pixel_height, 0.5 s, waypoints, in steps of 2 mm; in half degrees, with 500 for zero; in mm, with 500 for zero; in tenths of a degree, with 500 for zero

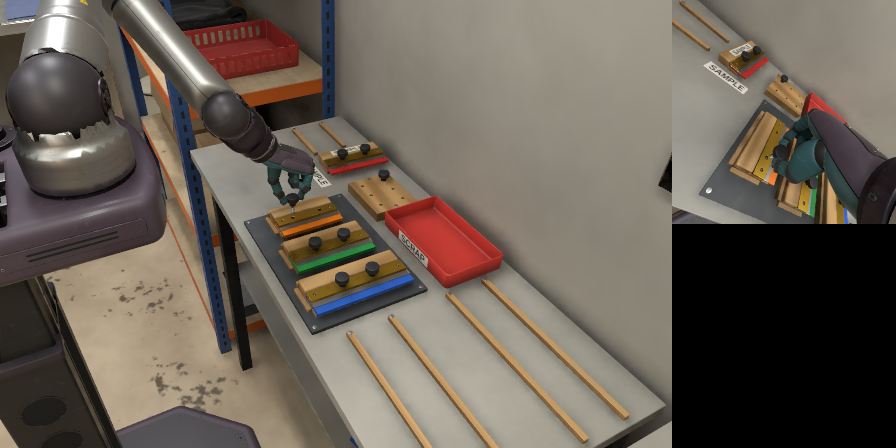R -85 617 893, 1 100 0, 89 -1 45, 11, tips 15 28 124, 15 63 126, 7 45 63, -10 42 56, -22 42 51. Base. Camera 1552, 0 61 79, 100 0 0

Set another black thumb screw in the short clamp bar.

R292197465500500500489t501512497i502488496m500500500r500500500l500500500
